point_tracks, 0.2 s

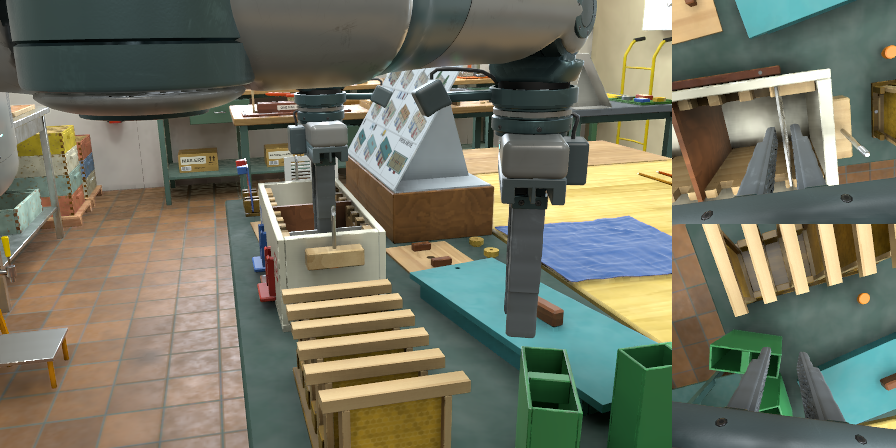R 167 80 574, 3 96 29, 22 -29 93, 35. L -16 16 904, 3 96 29, 19 28 -94, 19. Base. Camera 393, -3 -96 -29
0: (526.5, 182.0, 0.539)
1: (520.3, 324.2, 0.548)
2: (517.1, 298.6, 0.600)
10: (321.2, 151.5, 0.870)
11: (326.4, 238.5, 0.886)
12: (321.8, 230.5, 0.923)
base: (0.000, 0.000, 0.000)

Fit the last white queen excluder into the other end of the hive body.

0: (526.4, 181.8, 0.539)
1: (520.3, 324.0, 0.548)
2: (517.1, 298.4, 0.600)
10: (321.1, 150.7, 0.869)
11: (326.3, 237.8, 0.886)
12: (321.6, 229.9, 0.922)
